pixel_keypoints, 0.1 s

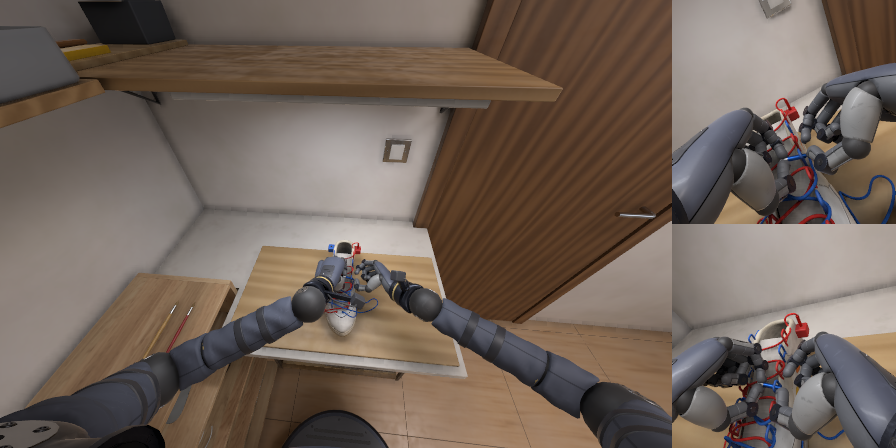R 54 162 676, -84 29 46, 16 -68 72, 6, tips 17 32 106, 18 62 108, 6 43 74, -10 40 66, -21 39 59. L 26 160 683, 29 43 86, -13 90 -41, 0, tips 17 -37 105, 19 -52 107, 6 -44 67, -10 -42 59, -22 -41 54. Base. Camera 1561, 0 -71 -70

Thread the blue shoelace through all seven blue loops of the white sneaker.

R553559471516576489517569479t500500501i500500500m500500500r500500500l500500499 L492555501503581494504571497t500498499i500502499m500500500r500500500l501501500 B500500500
